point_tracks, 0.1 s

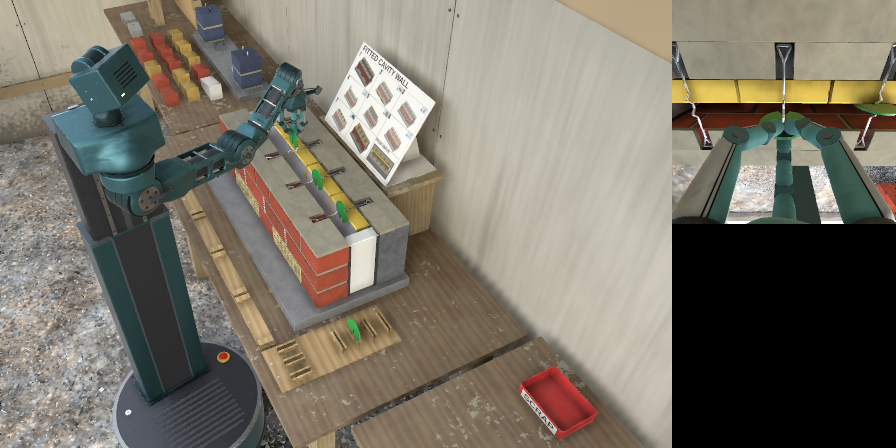R -136 -304 1994, -1 73 68, -4 68 -73, 3, tips 0 -10 153, 8 5 153, -9 5 153. Base. Camera 2245, 0 -73 -68
0: (291.2, 95.9, 1.912)
1: (292.9, 126.4, 2.002)
2: (292.2, 130.5, 1.985)
3: (0.000, -0.010, 0.153)
4: (0.008, 0.005, 0.153)
5: (-0.009, 0.005, 0.153)
base: (0.000, 0.000, 0.000)

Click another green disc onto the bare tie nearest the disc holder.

0: (291.1, 100.9, 1.923)
1: (292.8, 131.3, 2.012)
2: (292.2, 134.8, 1.997)
3: (0.000, -0.006, 0.151)
4: (0.005, 0.003, 0.152)
5: (0.004, -0.002, 0.145)
